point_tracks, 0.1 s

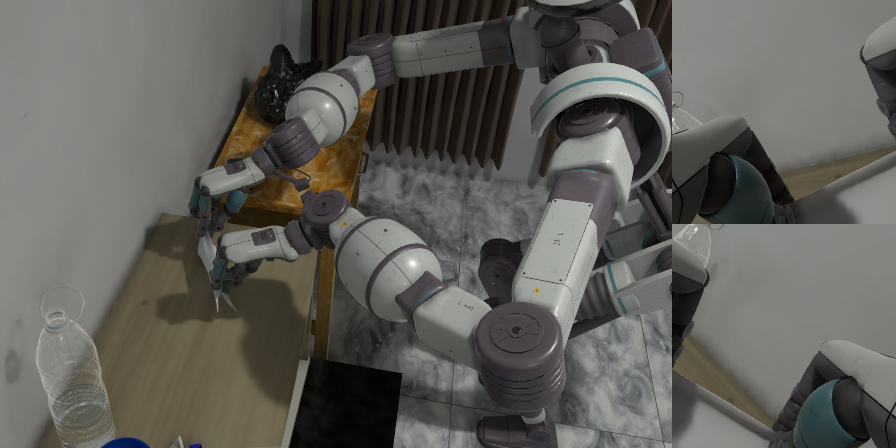R -267 9 1516, -44 80 40, -82 -17 -55, 0, tips 21 44 154, 25 62 154, 9 55 79. L -213 112 1404, -49 69 53, 82 16 55, 0, tips 21 -46 154, 25 -65 155, 9 -54 80. Camera 1804, 6 -75 -66
0: (225.0, 178.2, 1.468)
1: (207.2, 228.2, 1.522)
2: (198.1, 226.6, 1.511)
3: (0.021, 0.044, 0.154)
4: (0.025, 0.062, 0.154)
5: (0.009, 0.055, 0.079)
10: (248.6, 239.3, 1.340)
11: (225.6, 283.7, 1.409)
12: (216.0, 282.4, 1.398)
13: (0.021, -0.046, 0.154)
14: (0.025, -0.065, 0.155)
15: (0.009, -0.054, 0.080)

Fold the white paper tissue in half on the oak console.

0: (216.4, 181.8, 1.474)
1: (190.4, 230.0, 1.517)
2: (181.8, 227.3, 1.505)
3: (0.022, 0.062, 0.149)
4: (0.027, 0.049, 0.149)
5: (0.009, 0.056, 0.079)
10: (239.8, 242.7, 1.347)
11: (208.2, 285.5, 1.405)
12: (199.1, 283.1, 1.393)
13: (0.022, -0.062, 0.149)
14: (0.027, -0.050, 0.150)
15: (0.009, -0.056, 0.079)
